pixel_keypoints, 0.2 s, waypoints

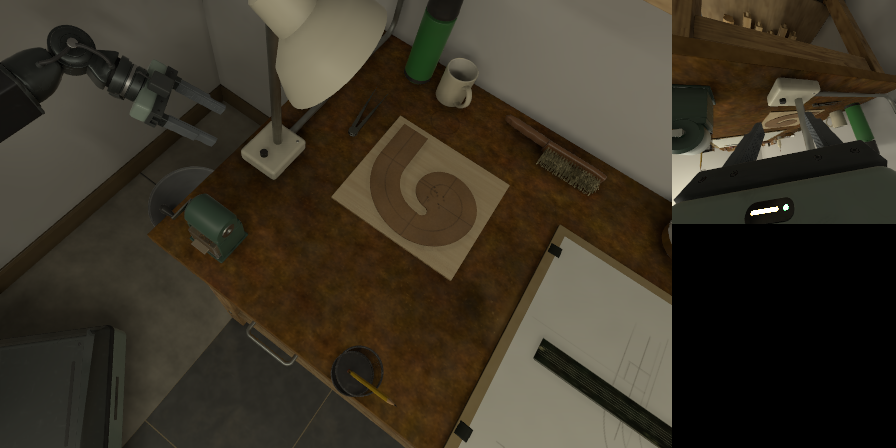R -249 -205 814, 76 33 55, 10 -91 41, 70. Camera 809, 10 -40 -91

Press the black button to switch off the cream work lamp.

done
